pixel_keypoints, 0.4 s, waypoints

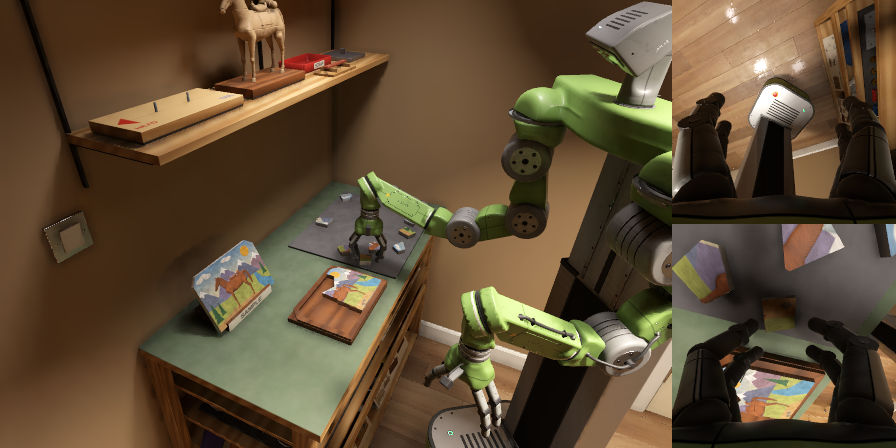R 107 105 1417, -1 88 47, 99 7 -11, 54, tips 19 -35 146, 18 35 147, -18 35 146, -18 -34 146. L 263 373 877, -1 86 52, -63 -41 66, 126, tips 18 74 147, 18 -74 147, -18 -74 147, -18 74 147. Base. Camera 1680, 1 -85 -52

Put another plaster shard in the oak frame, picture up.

R532499501518544501543547500i500500500m500500500r500500500 L633704500 B500500500
